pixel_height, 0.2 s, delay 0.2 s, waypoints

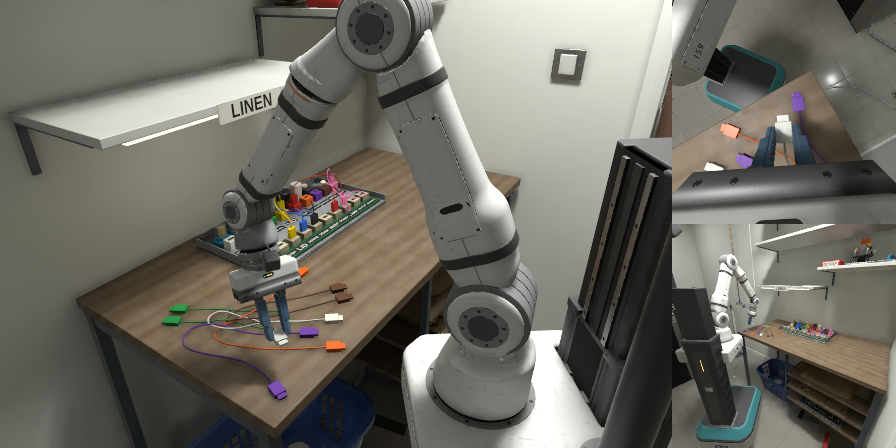R -123 559 663, 16 94 -29, -87 0 -49, 21. Base. Camera 651, -2 47 88, 100 4 0

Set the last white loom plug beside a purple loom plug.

R289353029499502499479 B500500500
